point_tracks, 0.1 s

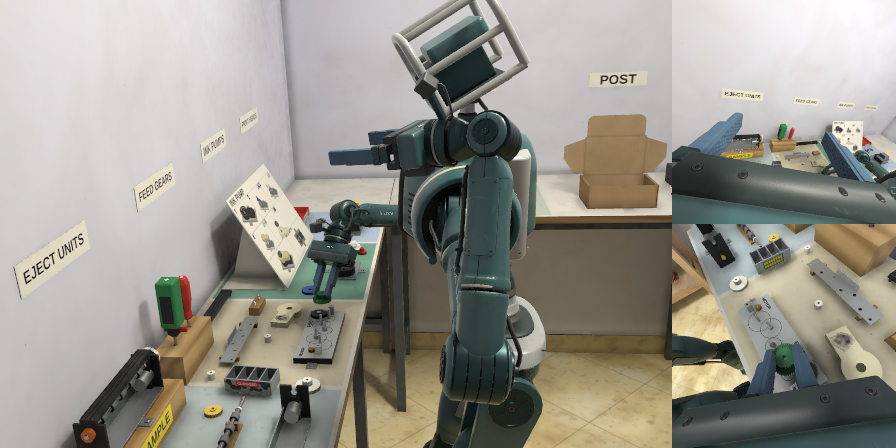R -34 163 1644, -27 92 -30, -87 -10 47, 24. L 33 -114 1004, -84 0 54, 51 -33 79, 110. Base. Camera 780, -6 -94 -32
0: (334.2, 244.4, 1.680)
1: (328.7, 291.3, 1.633)
2: (313.1, 288.6, 1.654)
10: (431.3, 141.4, 0.939)
11: (377.2, 136.3, 1.056)
12: (335.0, 157.6, 0.953)
base: (0.000, 0.000, 0.000)

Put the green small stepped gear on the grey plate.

0: (328.6, 248.7, 1.669)
1: (320.9, 295.4, 1.626)
2: (313.4, 294.4, 1.635)
10: (431.3, 141.4, 0.939)
11: (377.3, 136.3, 1.056)
12: (335.0, 157.6, 0.952)
